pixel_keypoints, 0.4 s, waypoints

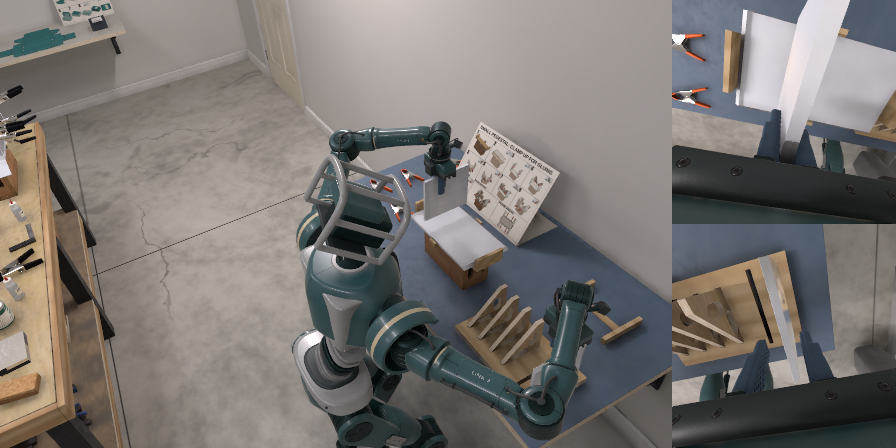R 574 318 1347, 12 75 66, 43 56 -71, 36. L 338 -114 1727, 12 75 65, 44 55 -71, 9. Base. Camera 2163, -12 -75 -65

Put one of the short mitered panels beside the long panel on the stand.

R728659523713689521729713522 L591393528592440529589436525
